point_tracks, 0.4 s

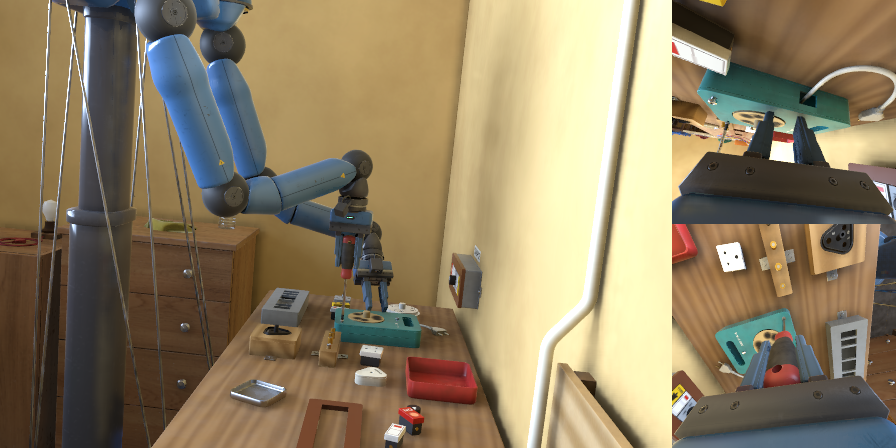R 27 88 1603, -9 99 15, -99 -11 12, 33. L 103 205 1737, 7 80 -59, 98 5 19, 29. Base. Camera 489, 9 -99 -14
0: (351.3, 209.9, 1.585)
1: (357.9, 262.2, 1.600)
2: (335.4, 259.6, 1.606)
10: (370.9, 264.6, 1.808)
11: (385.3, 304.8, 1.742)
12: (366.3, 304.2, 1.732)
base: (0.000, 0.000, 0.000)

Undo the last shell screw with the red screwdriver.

0: (351.9, 210.5, 1.586)
1: (349.6, 261.1, 1.610)
2: (343.8, 261.8, 1.596)
10: (370.9, 265.2, 1.808)
11: (385.2, 305.4, 1.742)
12: (366.2, 304.8, 1.733)
